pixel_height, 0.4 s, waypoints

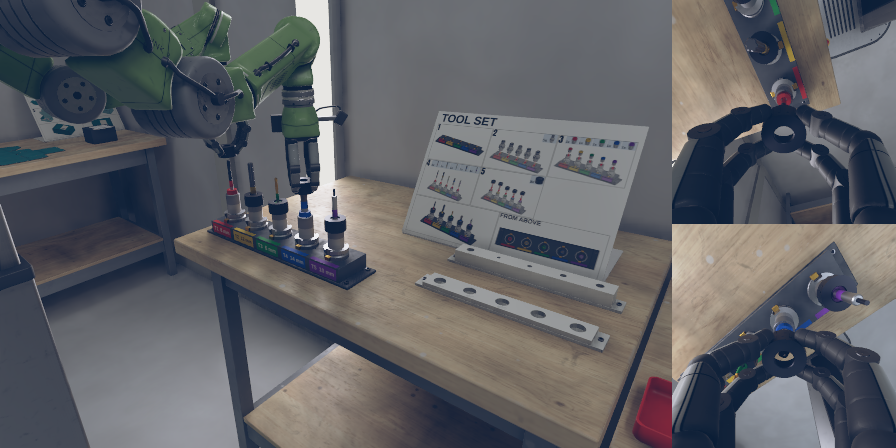R -74 254 840, -1 100 0, 19 0 -98, 18, tips 19 -16 145, 18 17 145, -18 17 145, -18 -17 145. L -258 214 1002, 0 100 0, -90 0 -45, 21, tips 19 18 145, 18 -19 146, -18 -17 145, -18 17 146. Base. Camera 425, -1 38 93, 100 4 0

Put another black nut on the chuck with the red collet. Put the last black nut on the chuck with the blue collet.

R304204124500500499485t499515493i502480492m502479491r502520492 L227157187500497500485t499485493i502523490m502518493r502481493 B500500500
